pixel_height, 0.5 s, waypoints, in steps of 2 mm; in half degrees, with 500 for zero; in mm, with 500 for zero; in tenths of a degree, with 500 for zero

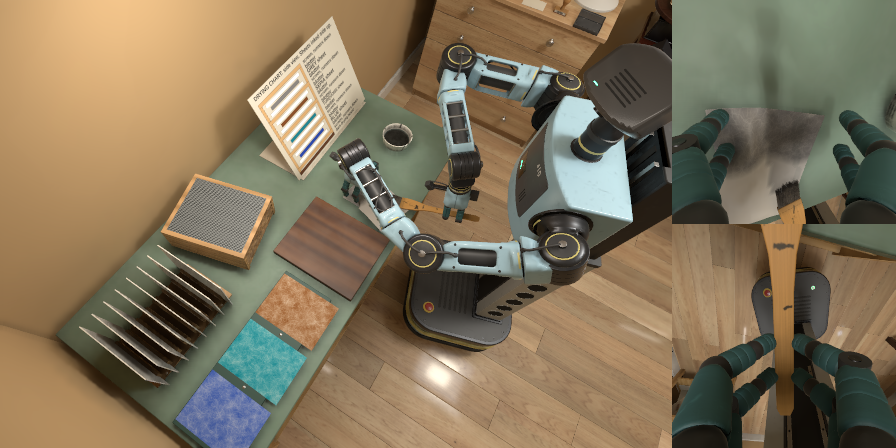R 388 988 545, 18 98 -7, 35 0 94, 11, tips 19 -13 131, 19 14 131, -19 14 130, -19 -13 131. L 117 1000 660, 18 94 27, 52 -33 79, 100, tips 19 58 131, 19 -58 131, -19 -58 131, -19 58 131. Base. Camera 1853, 3 89 45, 100 -4 0

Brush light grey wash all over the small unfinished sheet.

R460217432500500499489t500524488i500463475m501464475r501535476 L360181424502500499502t500500500i500498500m500498499r500500500 B500500500
